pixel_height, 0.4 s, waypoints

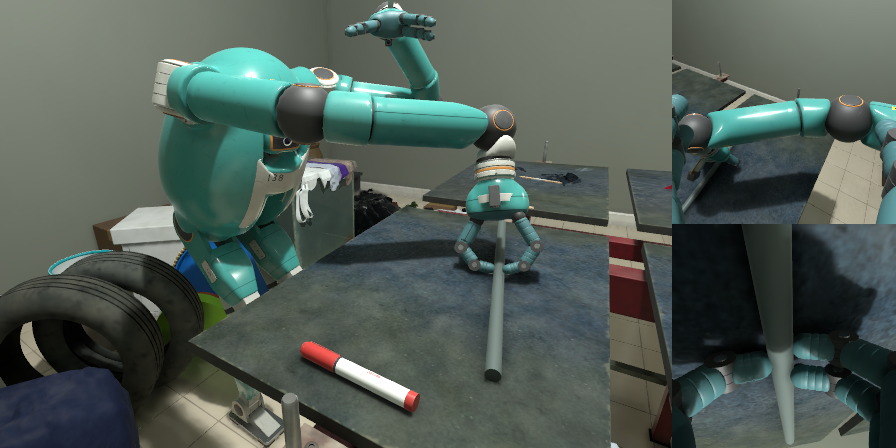R 245 277 514, -2 90 -44, 90 -18 -39, 11, tips 0 -16 129, 12 13 130, -12 11 131. L 105 -102 786, -11 23 -97, -99 -2 11, 126, tips 0 75 145, 12 -74 147, -12 -74 147. Camera 280, -1 34 94, 100 3 0

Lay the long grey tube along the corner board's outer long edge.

R499272008500500500489t500505498i500497499m500495497 L389029382
